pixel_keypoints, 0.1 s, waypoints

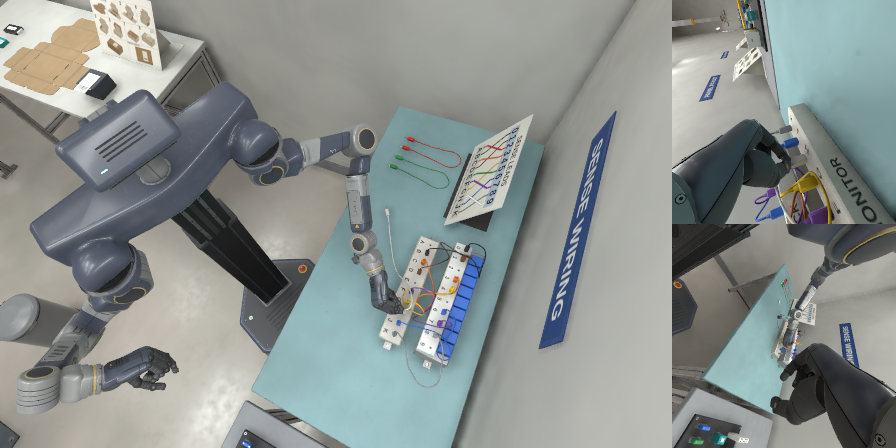R -394 357 856, 56 63 54, 58 -76 29, 14, tips 15 26 124, 15 68 125, 6 43 74, -10 40 66, -22 39 59. L 198 260 1129, 82 53 20, 44 -83 35, 0, tips 14 -47 122, 16 -55 125, 7 -45 65, -10 -42 58, -22 -41 52. Base. Camera 1222, -12 -43 -89

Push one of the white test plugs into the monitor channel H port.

R288693499325738499339715501t500500500i500500500m500500499r500500500l500500500 L534597505566618508563631505t504479489i505527486m500500500r500499499l500500500 B500500500
